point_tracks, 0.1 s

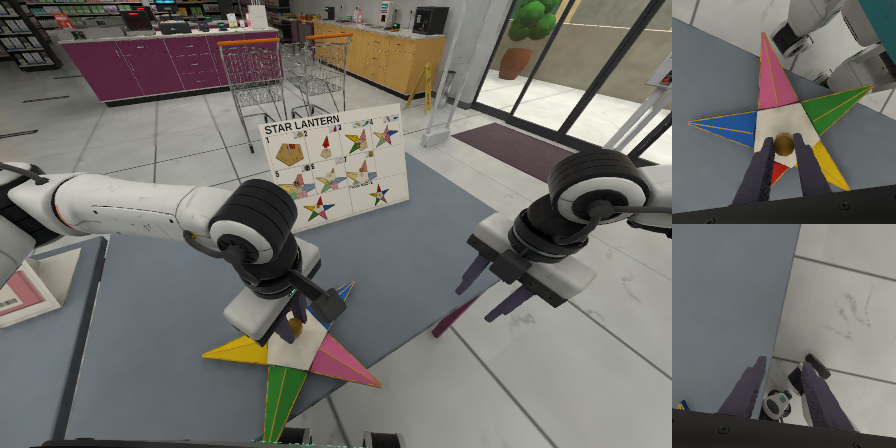R 263 142 416, 0 70 72, 54 60 -59, 50. L -74 178 391, 0 70 72, -49 63 -61, 27. Base. Camera 494, 0 -70 -72
0: (513.4, 262.8, 0.330)
1: (460.1, 285.1, 0.436)
2: (494.5, 315.6, 0.395)
10: (281.1, 292.2, 0.305)
11: (284.3, 337.4, 0.377)
12: (300.6, 313.1, 0.406)
base: (0.000, 0.000, 0.000)

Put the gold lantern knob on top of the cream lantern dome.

0: (513.4, 262.9, 0.330)
1: (460.1, 285.1, 0.436)
2: (494.5, 315.6, 0.395)
10: (279.0, 291.2, 0.309)
11: (284.7, 332.9, 0.385)
12: (296.8, 314.9, 0.406)
